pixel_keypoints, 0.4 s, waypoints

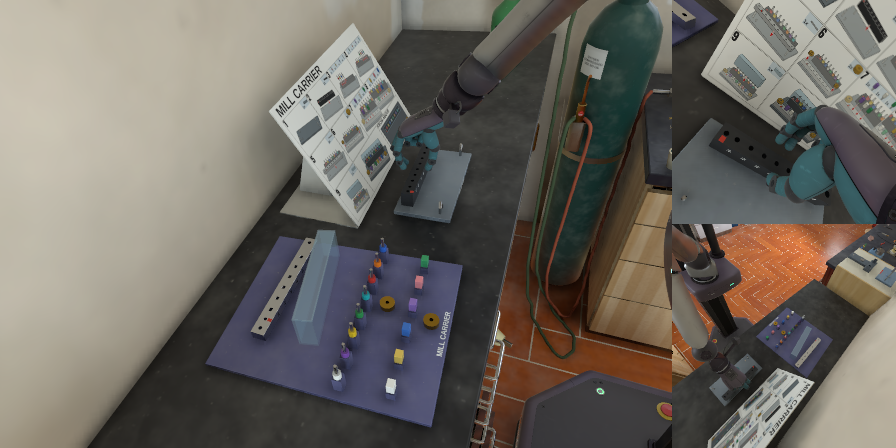R 175 -132 1006, 12 73 67, -92 -17 35, 38, tips 15 20 124, 24 73 126, 7 73 125, -10 40 66, -21 40 59. Base. Camera 673, -13 -72 -68

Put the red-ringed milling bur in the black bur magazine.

R577335497592411496564405498t500499500i500501500m500500500r500500500l500500501 B500500500
